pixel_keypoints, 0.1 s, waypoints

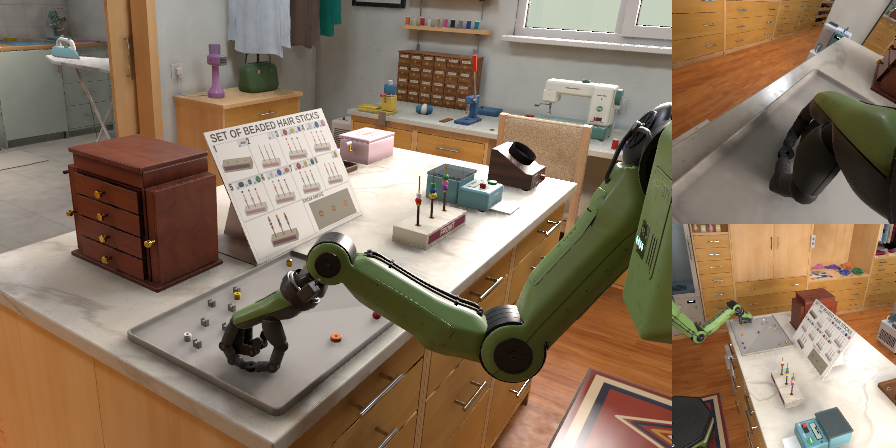R -132 228 923, -12 99 12, -94 -15 29, 6, tips 18 31 105, 18 60 107, 7 43 72, -10 41 64. Base. Camera 551, 4 -93 -36

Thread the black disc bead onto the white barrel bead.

R424580497421695498409691497t500501499i500498499m500500497r500500497 B500500500
